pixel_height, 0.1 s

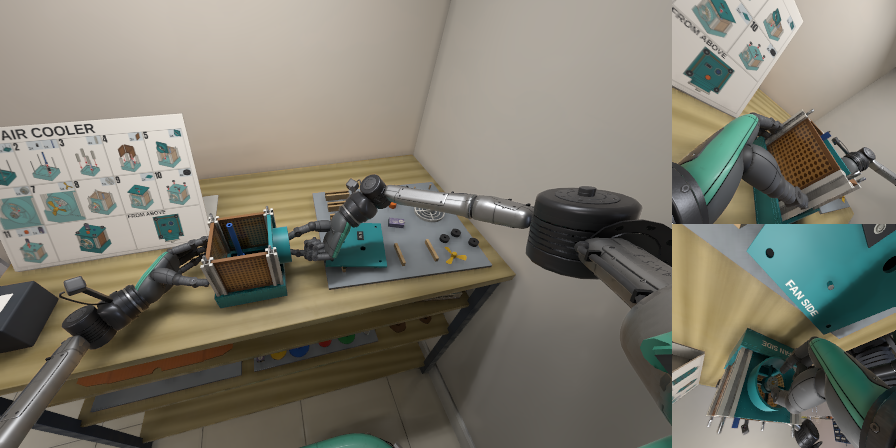R -92 459 398, -97 2 -23, 7 97 -24, 13, tips 16 27 124, 15 67 126, 7 43 70, -10 39 63, -22 40 57. L -273 465 357, 98 0 22, 22 0 -98, 96, tips 15 13 122, 21 -107 124, 4 -108 124, -13 -108 121, -28 -105 102. Base. Head -14 41. Camera 550, 1 70 71, 100 -1 0

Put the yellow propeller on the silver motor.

R292243091500500500499t500499500i500500500m499500502r500500501l501500501 L207259084t500500500i500500500m500499500r500500501l500500500 B500500500 E500500
